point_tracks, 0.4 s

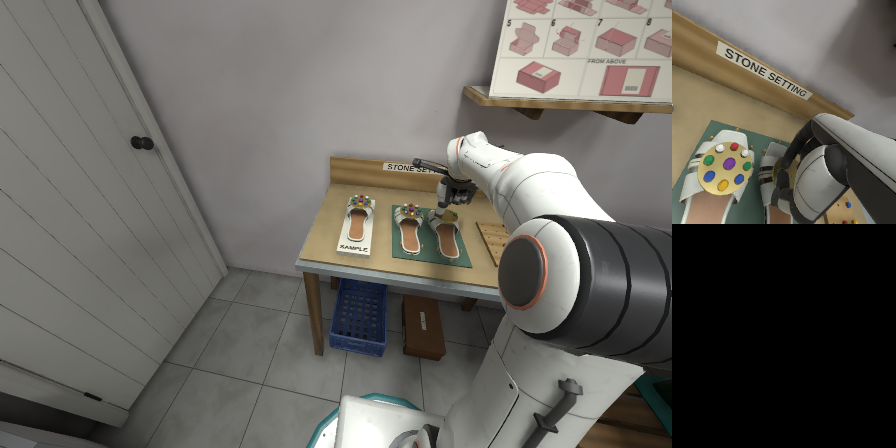R 360 -41 778, 0 77 64, 54 -53 65, 0, tips 24 51 155, 26 77 157, 10 63 91, -14 60 82, -31 59 74. Base. Camera 1364, 0 -77 -64
0: (450.2, 180.4, 0.702)
1: (438.0, 212.6, 0.771)
2: (439.4, 209.8, 0.784)
3: (0.024, 0.051, 0.155)
4: (0.026, 0.077, 0.157)
5: (0.010, 0.063, 0.091)
6: (-0.014, 0.060, 0.082)
7: (-0.031, 0.059, 0.074)
base: (0.000, 0.000, 0.000)

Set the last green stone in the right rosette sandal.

0: (450.0, 181.5, 0.704)
1: (437.9, 213.7, 0.774)
2: (439.3, 210.7, 0.787)
3: (0.024, 0.054, 0.153)
4: (0.026, 0.074, 0.155)
5: (0.010, 0.063, 0.092)
6: (-0.014, 0.059, 0.082)
7: (-0.030, 0.058, 0.075)
